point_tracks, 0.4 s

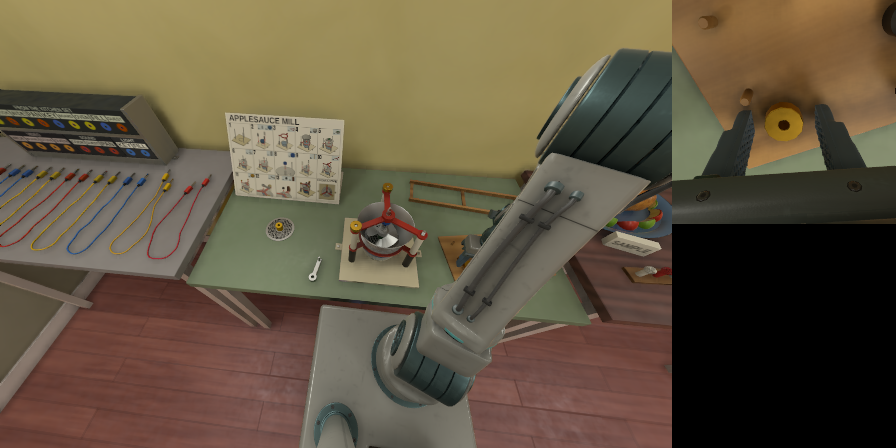R 407 124 683, 0 58 81, 97 19 -13, 47. Base. Camera 651, 0 -59 -81
0: (491.0, 243.7, 0.585)
1: (457.1, 261.3, 0.687)
2: (480.4, 266.0, 0.678)
base: (0.000, 0.000, 0.000)

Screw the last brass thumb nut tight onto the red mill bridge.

0: (490.5, 244.0, 0.587)
1: (456.7, 261.5, 0.689)
2: (479.9, 266.3, 0.680)
